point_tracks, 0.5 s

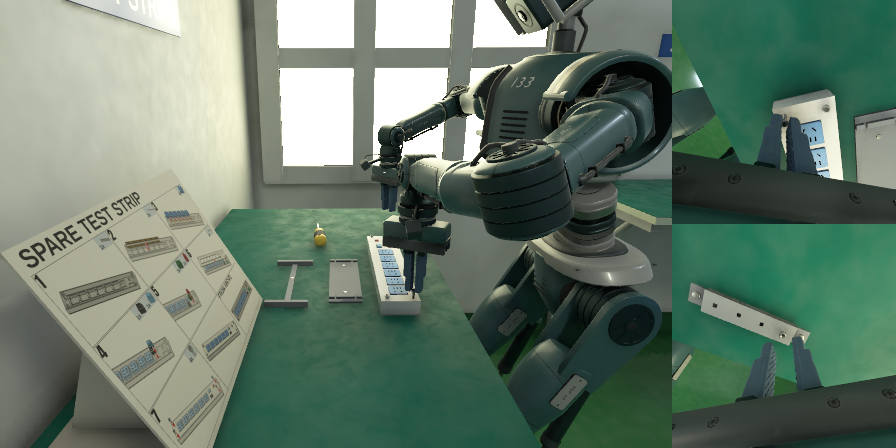R 158 -52 1313, 0 96 29, -60 -23 76, 20. L 144 111 805, 1 95 30, -89 -13 43, 7. Base. Camera 402, 0 -96 -30
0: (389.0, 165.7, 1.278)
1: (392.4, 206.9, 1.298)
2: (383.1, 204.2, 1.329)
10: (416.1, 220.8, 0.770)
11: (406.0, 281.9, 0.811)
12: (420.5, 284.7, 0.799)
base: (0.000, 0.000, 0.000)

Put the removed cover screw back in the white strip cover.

0: (389.0, 165.8, 1.279)
1: (392.3, 207.0, 1.298)
2: (383.1, 204.4, 1.329)
10: (415.9, 224.6, 0.772)
11: (407.6, 285.8, 0.812)
12: (418.1, 287.8, 0.803)
